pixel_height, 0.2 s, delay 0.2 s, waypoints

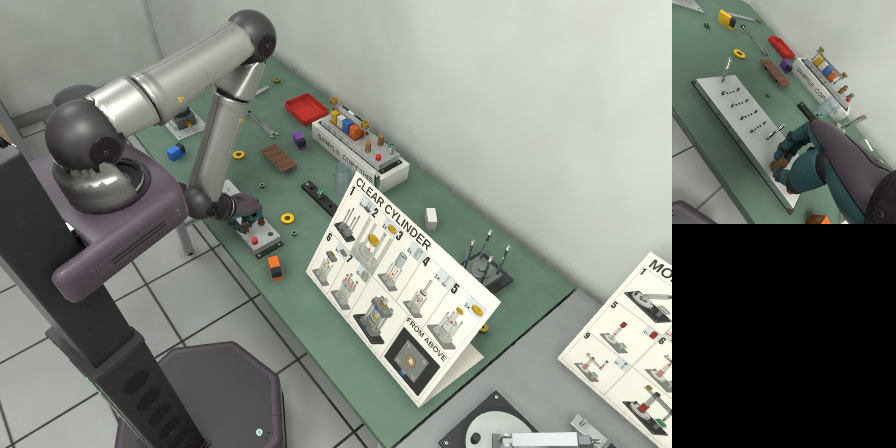R -238 956 839, 2 100 4, 52 -5 85, 8, tips 14 33 124, 23 55 125, 6 57 125, -10 40 64, -21 39 58. Base. Camera 1009, 0 75 66, 100 0 0

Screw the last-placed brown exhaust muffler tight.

R243224054499625500492t504525490i498492497m499489495r500500497l501501497
